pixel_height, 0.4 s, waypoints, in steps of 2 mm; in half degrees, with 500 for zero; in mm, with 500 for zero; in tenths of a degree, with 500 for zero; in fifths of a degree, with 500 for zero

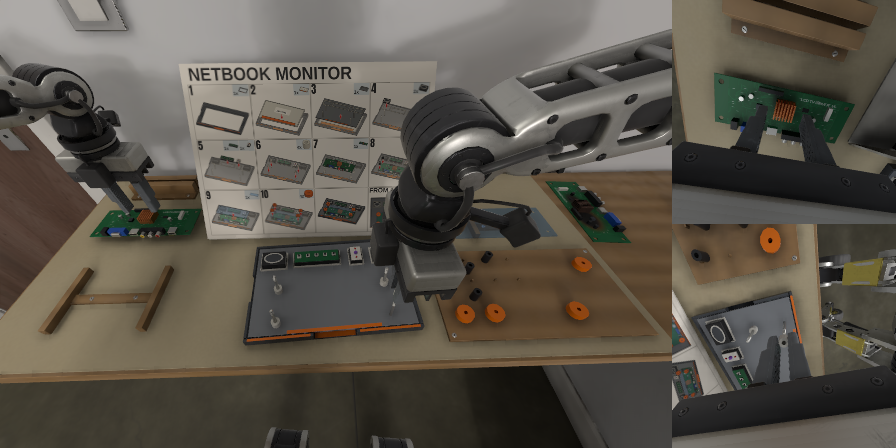R 84 311 175, 1 100 0, 8 0 -100, 11. L -377 349 375, 0 100 0, 100 0 3, 41. Base. Head 4 47. Camera 1255, 0 73 68, 100 0 0

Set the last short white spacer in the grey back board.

R398289470500499500497 L139204453 B500500500
